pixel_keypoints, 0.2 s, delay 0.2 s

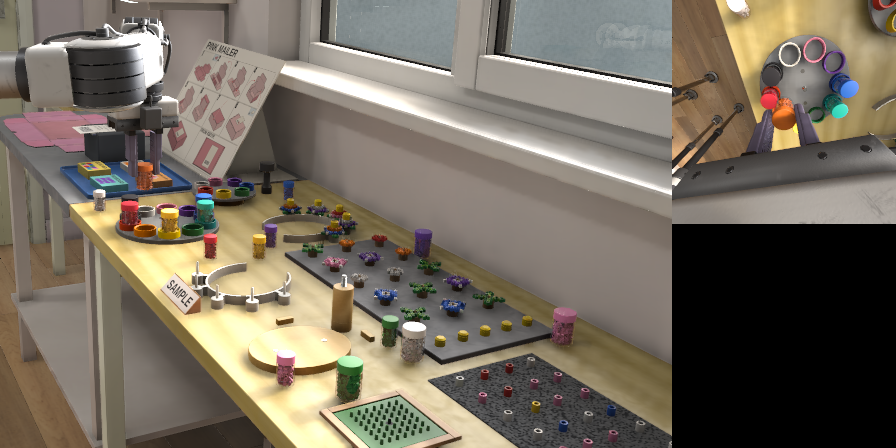R -334 -97 1462, -5 95 31, 83 -13 55, 29. Base. Camera 488, 5 -95 -31

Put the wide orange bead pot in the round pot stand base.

R310346479298453478321448480
